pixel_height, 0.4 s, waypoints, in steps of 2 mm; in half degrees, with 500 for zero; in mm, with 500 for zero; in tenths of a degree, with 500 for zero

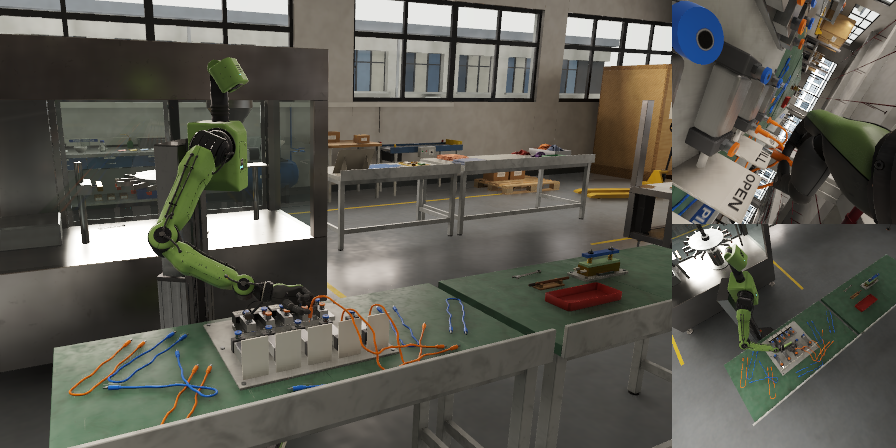R -59 639 1490, 77 21 -61, 61 5 79, 1, tips 18 35 106, 19 55 107, 6 46 62, -10 44 55. Base. Camera 1629, 0 24 97, 100 -1 0

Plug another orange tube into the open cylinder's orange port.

R315319487502504495499t501510495i503488490m500500500r500500499 B500500500
